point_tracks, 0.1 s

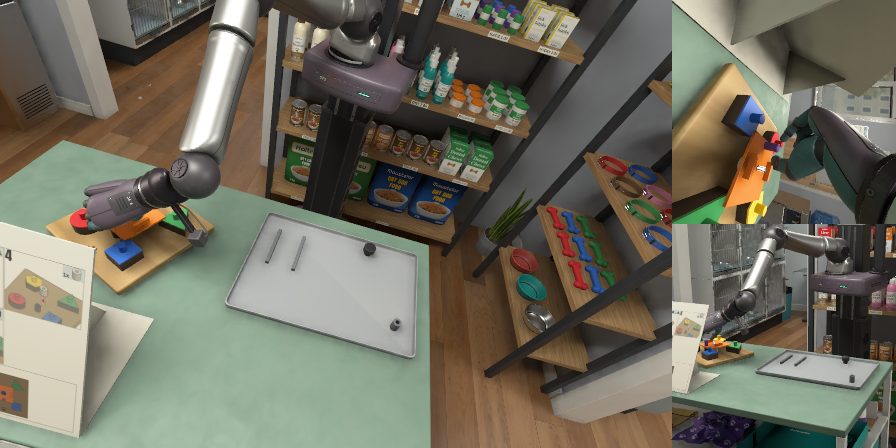R -432 -15 647, -62 2 78, -71 40 -58, 15, tips 16 26 124, 15 67 125, 7 45 67, -10 41 60, -22 40 55. Base. Camera 633, 21 -66 -72
0: (117.2, 212.2, 0.553)
1: (120.0, 211.8, 0.657)
2: (100.0, 218.8, 0.637)
3: (0.016, 0.026, 0.124)
4: (0.015, 0.067, 0.125)
5: (0.007, 0.045, 0.067)
6: (-0.010, 0.041, 0.060)
7: (-0.022, 0.040, 0.055)
base: (0.000, 0.000, 0.000)

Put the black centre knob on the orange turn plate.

0: (135.9, 200.6, 0.544)
1: (138.8, 205.0, 0.651)
2: (118.0, 212.1, 0.630)
3: (0.015, 0.023, 0.124)
4: (0.015, 0.070, 0.125)
5: (0.007, 0.043, 0.072)
6: (-0.010, 0.040, 0.064)
7: (-0.021, 0.039, 0.058)
